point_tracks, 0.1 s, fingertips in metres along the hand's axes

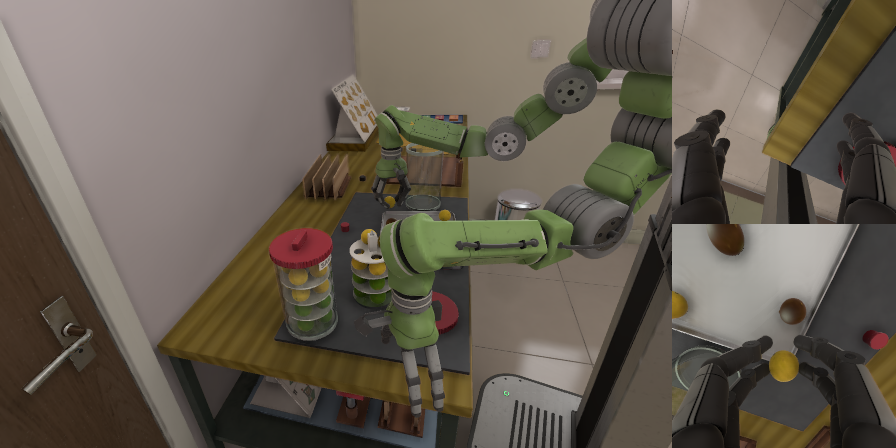R 176 -73 1199, 7 86 50, -97 18 -17, 23, tips 18 -20 146, 18 19 146, -18 24 147, -18 -25 148. L 127 247 647, 8 86 50, -20 -48 86, 126, tips 18 74 147, 18 -74 147, -18 -74 147, -18 74 147. Base. Camera 632, -8 -86 -50
0: (390.2, 164.9, 1.139)
1: (396.5, 199.1, 1.203)
2: (383.9, 201.4, 1.196)
3 thumb: (0.018, -0.020, 0.146)
4 index: (0.018, 0.019, 0.146)
5 middle: (-0.018, 0.024, 0.147)
6 ring: (-0.018, -0.025, 0.148)
10: (410.0, 314.7, 0.587)
11: (394.1, 335.3, 0.709)
12: (426.0, 404.0, 0.584)
13 thumb: (0.018, 0.074, 0.147)
14 index: (0.018, -0.074, 0.147)
15 middle: (-0.018, -0.074, 0.147)
16 ring: (-0.018, 0.074, 0.147)
base: (0.000, 0.000, 0.000)

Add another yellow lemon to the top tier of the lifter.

0: (387.6, 163.5, 1.100)
1: (394.0, 198.9, 1.165)
2: (380.1, 201.2, 1.156)
3 thumb: (0.018, -0.020, 0.147)
4 index: (0.018, 0.021, 0.147)
5 middle: (-0.018, 0.018, 0.146)
6 ring: (-0.018, -0.018, 0.146)
10: (409.8, 314.9, 0.587)
11: (394.0, 335.4, 0.709)
12: (425.8, 404.1, 0.584)
